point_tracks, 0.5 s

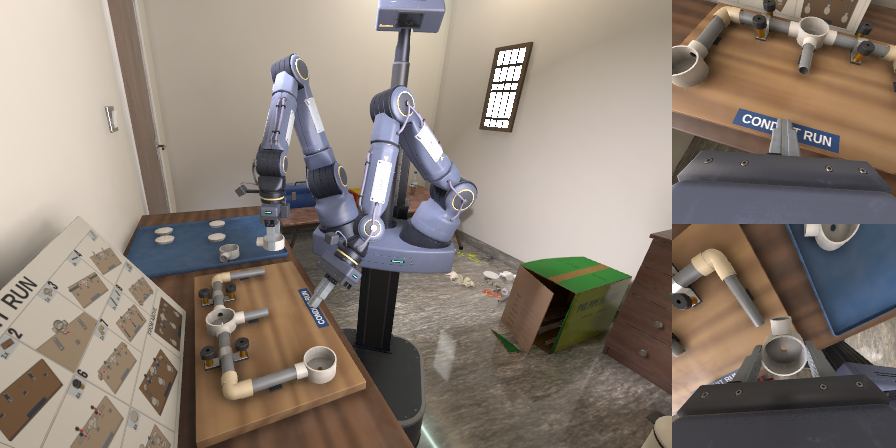R -179 49 873, -5 93 37, 0 -37 93, 59. L -52 188 731, -60 79 -11, -57 -33 75, 0. Base. Camera 478, 4 -93 -36
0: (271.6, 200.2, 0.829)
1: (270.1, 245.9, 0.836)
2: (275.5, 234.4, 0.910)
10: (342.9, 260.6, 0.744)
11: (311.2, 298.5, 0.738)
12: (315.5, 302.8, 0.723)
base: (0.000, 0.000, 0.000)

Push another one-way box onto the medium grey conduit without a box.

0: (279.6, 212.9, 0.820)
1: (283.5, 257.9, 0.835)
2: (277.7, 247.3, 0.894)
10: (344.3, 265.3, 0.751)
11: (314.9, 304.1, 0.749)
12: (319.4, 308.5, 0.734)
